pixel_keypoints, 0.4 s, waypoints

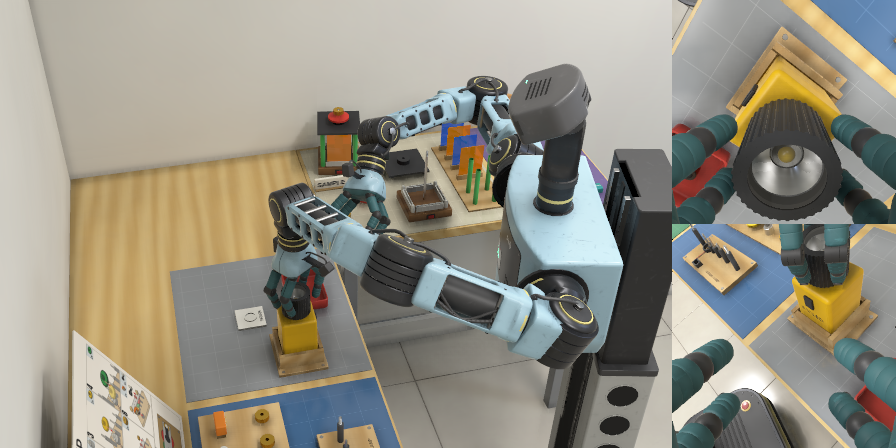R 36 23 1781, -24 95 -19, -84 -10 53, 57, tips 19 -37 131, 19 37 131, -19 36 131, -19 -36 131. L -76 141 1712, 1 80 61, -65 46 -60, 53, tips 19 35 131, 19 -34 131, -19 -35 131, -19 35 131. Base. Camera 1302, -1 -79 -61

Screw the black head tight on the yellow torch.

R530432500534518499500512501t500500500i500500500m500501500r500500500 L458535500449622501470594500t500497500i500502501m500503500r500497500
